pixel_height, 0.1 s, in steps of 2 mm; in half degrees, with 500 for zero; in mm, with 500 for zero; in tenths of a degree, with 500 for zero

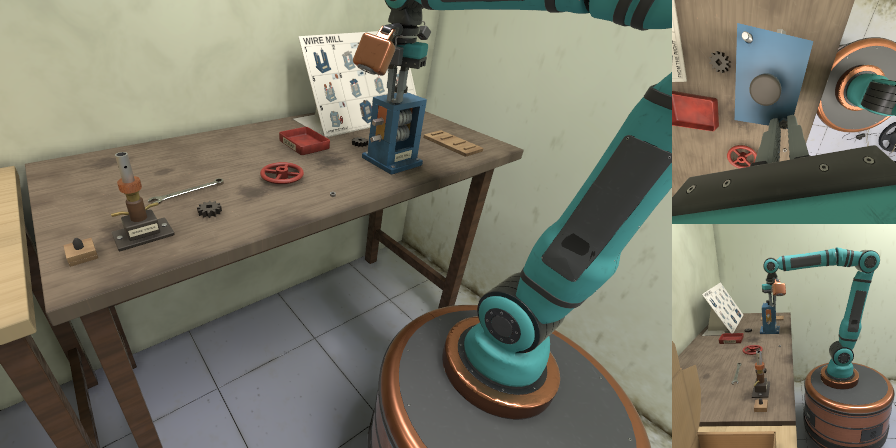R 153 264 957, 0 100 0, 86 0 -51, 12. Base. Camera 1257, 2 55 83, 100 -4 0

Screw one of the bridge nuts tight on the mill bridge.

R394096496500574500488 B500500500
